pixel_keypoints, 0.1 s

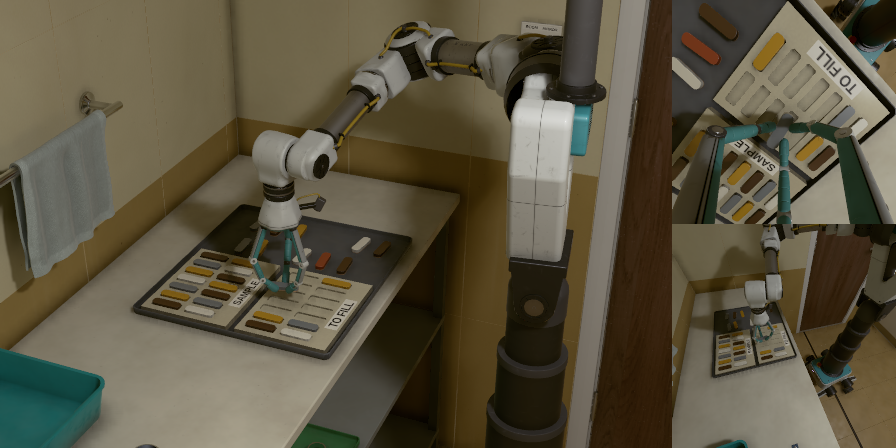R -106 123 2125, 1 87 49, -19 48 -86, 21, tips 0 -20 199, 13 8 198, -13 7 198. Base. Camera 1188, -1 -88 -48

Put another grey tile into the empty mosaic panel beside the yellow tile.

R437524489442598486436608492t500507498i499495499m502496499
